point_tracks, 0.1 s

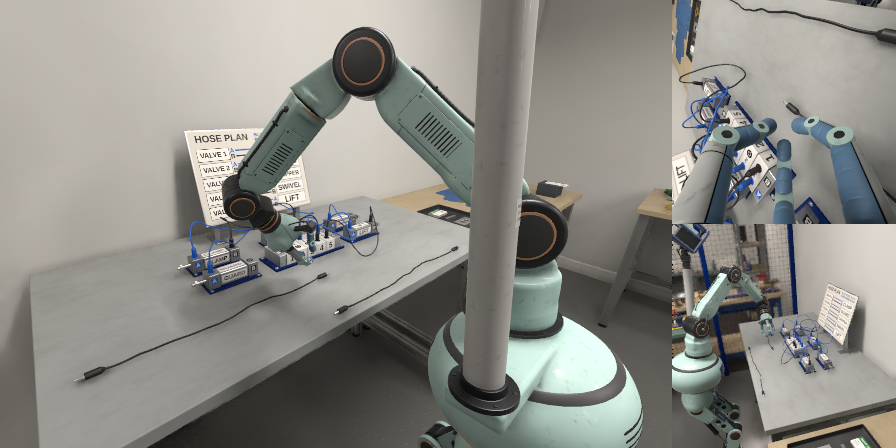R -76 77 851, 48 53 70, -59 79 -19, 21, tips 0 -18 147, 16 9 147, -16 9 147. Base. Camera 1321, 3 -93 -36
0: (278.0, 228.9, 0.767)
1: (310.6, 246.4, 0.854)
2: (301.0, 259.0, 0.847)
3: (0.000, -0.018, 0.147)
4: (0.016, 0.009, 0.147)
5: (-0.016, 0.009, 0.147)
base: (0.000, 0.000, 0.000)

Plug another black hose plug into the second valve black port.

0: (277.1, 245.1, 0.779)
1: (310.6, 258.8, 0.866)
2: (302.0, 271.9, 0.859)
5: (-0.016, 0.010, 0.147)
